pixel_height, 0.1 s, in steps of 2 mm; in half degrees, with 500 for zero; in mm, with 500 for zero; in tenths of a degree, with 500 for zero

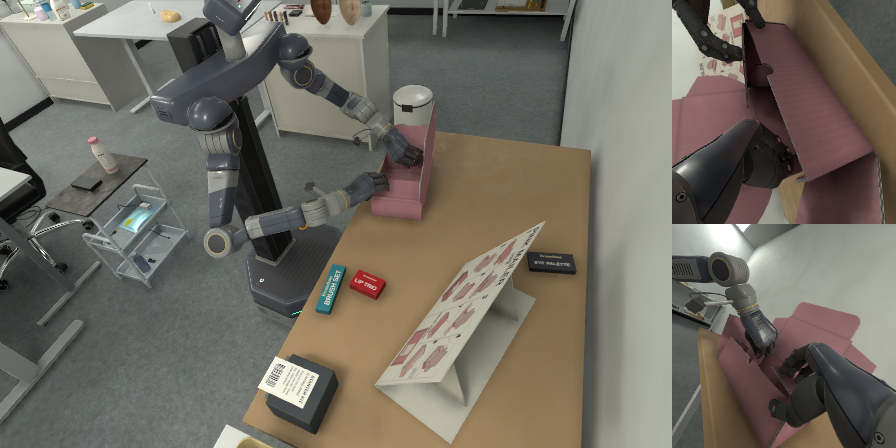R 10 834 925, 52 72 46, 64 -68 34, 43, tips 16 20 124, 21 77 125, 4 79 125, -13 74 121, -28 76 109. L 153 856 1074, 75 66 10, -5 -10 99, 0, tips 15 -40 124, 22 -53 126, 3 -52 124, -13 -46 121, -28 -49 109. Base. Camera 1694, -10 72 69, 99 13 0

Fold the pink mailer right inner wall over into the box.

R376190428490500507518t499488500i500509500m500507500r500512500l500512500 L414162415501500503500t504469484i497523488m502507496r500496502l500499500 B500500500
